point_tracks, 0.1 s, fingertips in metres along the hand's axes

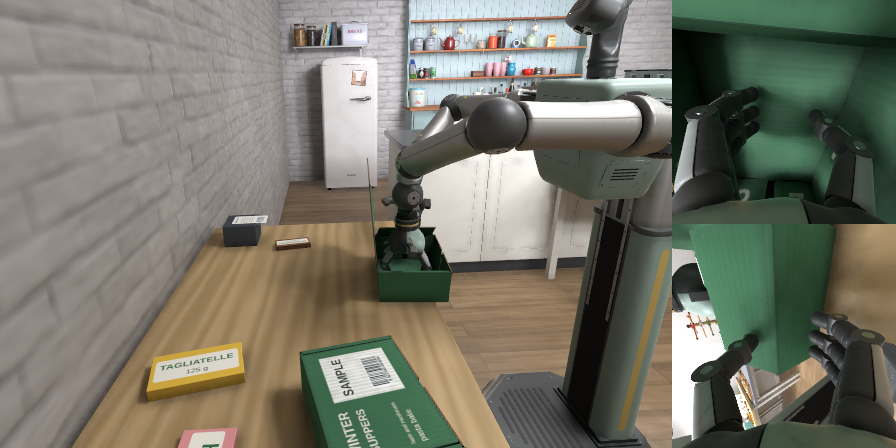R 231 29 1270, -8 83 -54, -2 55 84, 59, tips 0 -40 145, 23 38 147, 0 37 147, -23 37 147. L 185 147 1120, 3 94 34, -100 2 6, 57, tips 0 39 145, 23 -36 147, 0 -36 147, -23 -37 147. Base. Camera 541, -3 -94 -34
0: (411.2, 200.5, 1.335)
1: (414.1, 225.6, 1.237)
2: (409.6, 239.4, 1.303)
3 thumb: (0.000, -0.040, 0.145)
4 index: (0.023, 0.038, 0.147)
5 middle: (0.000, 0.037, 0.147)
6 ring: (-0.023, 0.037, 0.147)
10: (405.5, 236.2, 1.080)
11: (389.9, 278.4, 1.122)
12: (419.3, 278.2, 1.118)
13 thumb: (0.000, 0.039, 0.145)
14 index: (0.023, -0.036, 0.147)
15 middle: (0.000, -0.036, 0.147)
16 ring: (-0.023, -0.037, 0.147)
base: (0.000, 0.000, 0.000)

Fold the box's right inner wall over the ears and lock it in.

0: (412.6, 198.4, 1.306)
1: (412.7, 228.9, 1.224)
2: (407.6, 238.2, 1.288)
3 thumb: (0.000, -0.035, 0.145)
4 index: (0.023, 0.033, 0.147)
5 middle: (0.000, 0.032, 0.147)
6 ring: (-0.023, 0.032, 0.147)
10: (406.0, 238.6, 1.081)
11: (390.1, 280.5, 1.124)
12: (419.6, 280.5, 1.119)
13 thumb: (0.000, 0.038, 0.145)
14 index: (0.023, -0.036, 0.148)
15 middle: (0.000, -0.037, 0.148)
16 ring: (-0.023, -0.038, 0.147)
